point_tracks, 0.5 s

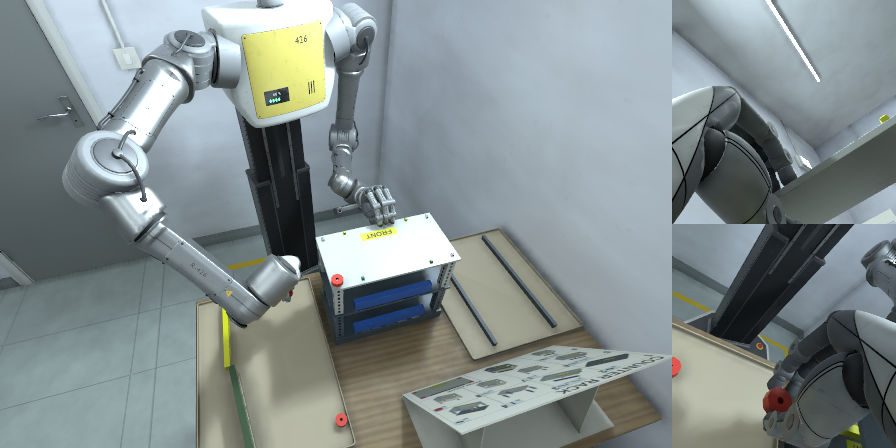R -124 170 885, 7 70 72, -3 -72 70, 18, tips 15 32 134, 26 66 136, 7 67 135, -11 47 60. L 115 -1 845, 28 74 -61, 0 64 77, 25, tips 11 -2 133, 22 -42 120, 5 -43 116, -11 -40 117. Base. Camera 871, -2 -71 -71
0: (277.7, 260.7, 0.799)
1: (285.9, 296.3, 0.872)
2: (287.0, 283.5, 0.899)
3: (0.015, 0.032, 0.134)
4: (0.026, 0.066, 0.136)
5: (0.007, 0.067, 0.135)
6: (-0.011, 0.047, 0.060)
10: (366.1, 189.1, 0.919)
11: (381.6, 228.4, 0.862)
12: (383.5, 216.6, 0.828)
13: (0.011, -0.002, 0.133)
14: (0.022, -0.042, 0.120)
15: (0.005, -0.043, 0.116)
16: (-0.011, -0.040, 0.117)
base: (0.000, 0.000, 0.000)

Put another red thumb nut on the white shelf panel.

0: (283.2, 223.6, 0.739)
1: (293.5, 261.8, 0.818)
2: (290.4, 254.8, 0.833)
3: (0.017, 0.050, 0.129)
4: (0.024, 0.056, 0.133)
5: (0.006, 0.058, 0.132)
6: (-0.011, 0.046, 0.060)
10: (366.3, 190.4, 0.919)
11: (381.7, 229.7, 0.862)
12: (383.7, 218.1, 0.828)
13: (0.010, -0.001, 0.134)
14: (0.021, -0.042, 0.120)
16: (-0.011, -0.043, 0.113)
